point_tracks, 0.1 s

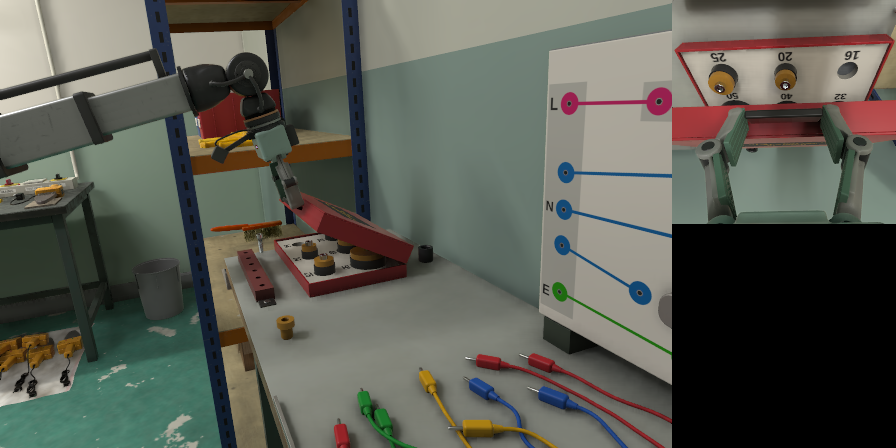R -84 -48 852, 30 90 32, -32 -22 92, 67. Camera 310, -8 -96 -26
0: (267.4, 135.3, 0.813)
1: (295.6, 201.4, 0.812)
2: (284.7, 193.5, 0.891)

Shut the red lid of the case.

0: (255.6, 163.5, 0.818)
1: (283.0, 228.7, 0.821)
2: (274.4, 219.6, 0.891)
